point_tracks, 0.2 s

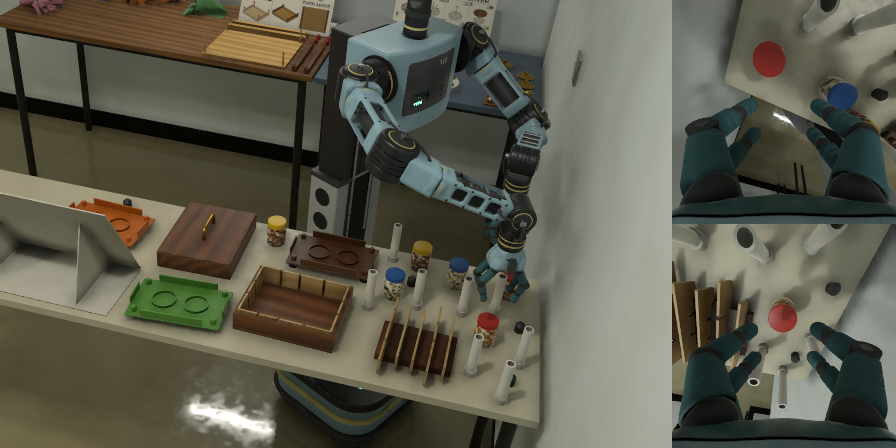R 374 158 1760, -9 82 56, 99 4 10, 53, tips 19 -35 131, 19 35 131, -19 35 131, -19 -35 131. L 435 27 1954, -8 82 56, -97 6 -23, 54, tips 19 35 131, 19 -35 131, -19 -35 131, -19 35 131. Base. Camera 1247, 9 -82 -56
0: (507.6, 249.5, 1.693)
1: (480.9, 290.4, 1.756)
2: (511.5, 291.5, 1.764)
3: (0.019, -0.035, 0.131)
4: (0.019, 0.035, 0.131)
5: (-0.019, 0.035, 0.131)
6: (-0.019, -0.035, 0.131)
10: (513.8, 194.1, 1.887)
11: (490.5, 234.3, 1.946)
12: (516.9, 232.6, 1.962)
13: (0.019, 0.035, 0.131)
14: (0.019, -0.035, 0.131)
15: (-0.019, -0.035, 0.131)
16: (-0.019, 0.035, 0.131)
base: (0.000, 0.000, 0.000)

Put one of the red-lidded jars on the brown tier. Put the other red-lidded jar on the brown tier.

0: (507.0, 252.2, 1.696)
1: (479.9, 291.4, 1.765)
2: (511.4, 295.5, 1.763)
10: (513.8, 194.2, 1.886)
11: (490.4, 234.3, 1.945)
12: (517.0, 232.7, 1.962)
